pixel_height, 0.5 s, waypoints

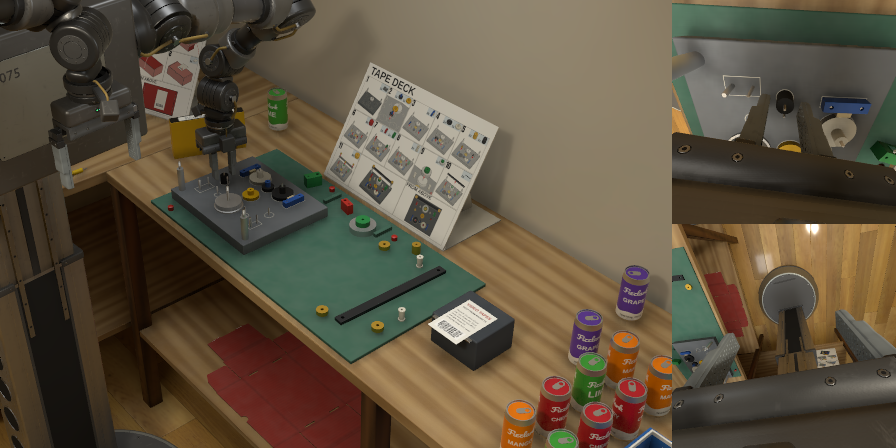R -360 801 1312, 0 100 0, -72 0 -70, 110. L -271 1264 2040, 0 100 0, 87 0 49, 32. Base. Camera 1335, 0 57 82, 100 0 0

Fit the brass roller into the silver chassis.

R100164534 L288179101 B500500500
